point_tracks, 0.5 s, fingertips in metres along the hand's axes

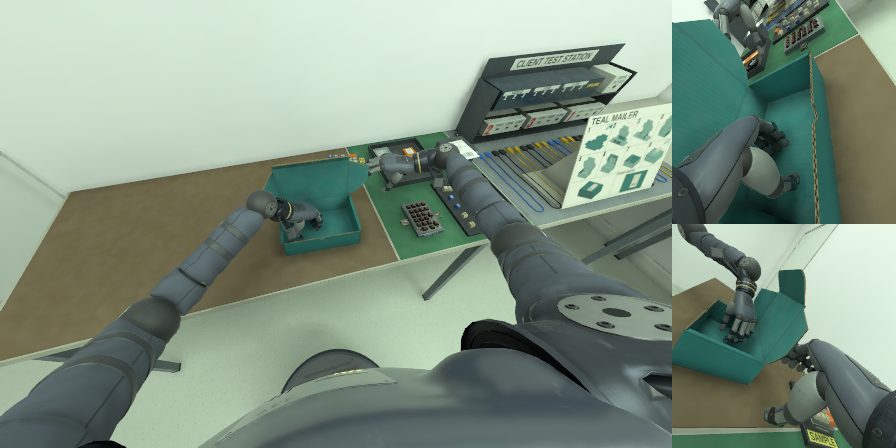R 123 -131 738, -51 46 73, -85 -38 -36, 72, tips 15 3 125, 21 90 126, 4 91 125, -13 91 121, -27 92 108. L -88 23 734, 0 58 81, -77 51 -37, 42, tips 15 -18 124, 21 -75 125, 4 -75 125, -13 -76 122, -27 -78 109. Base. Head -15 54. Camera 1426, 0 -59 -81
0: (398.9, 158.6, 0.651)
1: (383.4, 189.1, 0.755)
2: (361.2, 176.6, 0.722)
3 thumb: (0.015, 0.003, 0.125)
4 index: (0.021, 0.090, 0.126)
5 middle: (0.004, 0.091, 0.125)
6 ring: (-0.013, 0.091, 0.121)
7 little: (-0.027, 0.092, 0.108)
10: (303.7, 206.3, 0.636)
11: (300.1, 235.1, 0.722)
12: (315.6, 225.2, 0.745)
13 thumb: (0.015, -0.018, 0.124)
14 index: (0.021, -0.075, 0.125)
15 middle: (0.004, -0.075, 0.125)
16 ring: (-0.013, -0.076, 0.122)
17 little: (-0.027, -0.078, 0.109)
base: (0.000, 0.000, 0.000)
head: (-0.261, 0.943)

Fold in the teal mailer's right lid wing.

0: (385.0, 176.4, 0.609)
1: (370.3, 205.1, 0.715)
2: (347.0, 189.0, 0.688)
4 index: (0.022, 0.092, 0.126)
7 little: (-0.028, 0.093, 0.108)
10: (303.0, 210.4, 0.646)
11: (298.9, 238.8, 0.731)
12: (315.4, 228.1, 0.756)
13 thumb: (0.016, -0.016, 0.124)
14 index: (0.021, -0.073, 0.125)
16 ring: (-0.013, -0.077, 0.122)
17 little: (-0.028, -0.078, 0.109)
